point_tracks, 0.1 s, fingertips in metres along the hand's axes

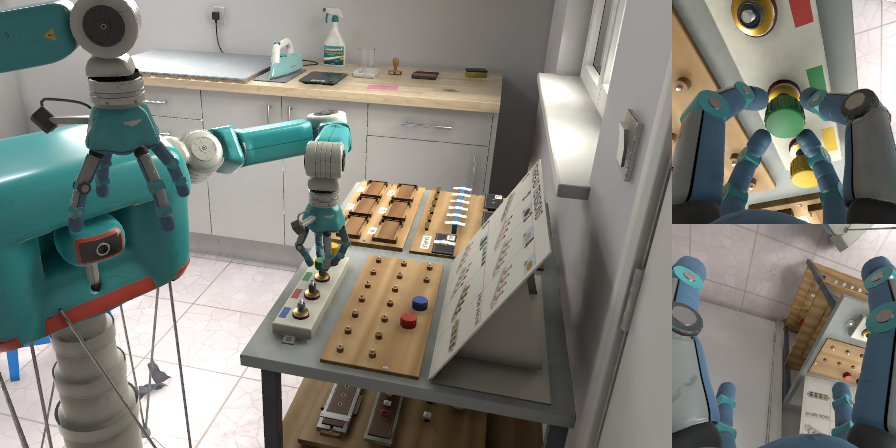R -249 -24 737, -2 91 42, 67 -31 68, 126, tips 0 -73 123, 72 0 123, 0 72 123, -72 0 123. L -27 73 1220, -3 91 42, -98 6 -21, 35, tips 0 25 124, 24 0 123, 0 -24 123, -24 0 123. Base. Camera 1450, 2 -91 -42
0: (118.6, 107.0, 0.686)
1: (74.6, 221.7, 0.687)
2: (181.8, 187.8, 0.787)
3 thumb: (0.000, -0.073, 0.123)
4 index: (0.072, 0.000, 0.123)
5 middle: (0.000, 0.072, 0.123)
6 ring: (-0.072, 0.000, 0.123)
10: (322.9, 204.3, 1.169)
11: (308.3, 259.8, 1.214)
12: (334.8, 257.7, 1.226)
13 thumb: (0.000, 0.025, 0.124)
14 index: (0.024, 0.000, 0.123)
15 middle: (0.000, -0.024, 0.123)
16 ring: (-0.024, 0.000, 0.123)
base: (0.000, 0.000, 0.000)

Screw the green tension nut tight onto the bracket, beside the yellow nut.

0: (118.6, 106.8, 0.686)
1: (74.7, 221.6, 0.687)
2: (181.9, 187.7, 0.787)
10: (322.9, 204.6, 1.169)
11: (310.4, 262.7, 1.204)
12: (332.3, 254.9, 1.237)
13 thumb: (0.000, 0.024, 0.123)
14 index: (0.025, 0.000, 0.123)
15 middle: (0.000, -0.025, 0.123)
